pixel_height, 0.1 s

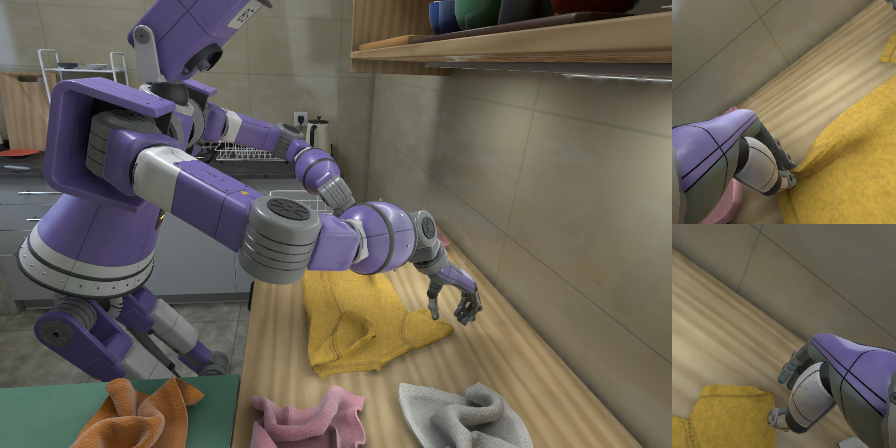R 251 474 678, 0 100 0, 99 0 11, 35, tips 15 22 124, 21 72 125, 4 72 125, -12 72 121. L 114 506 967, 0 100 0, -99 0 -11, 0, tips 15 -37 125, 22 -51 126, 4 -52 125, -13 -47 122. Base. Camera 528, 1 38 92, 100 -4 0

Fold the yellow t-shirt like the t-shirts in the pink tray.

R447312053500500500501t500500499i500501500m499501500 L369259022500500500499t501485495i498508497m500504498r500500500 B500500500
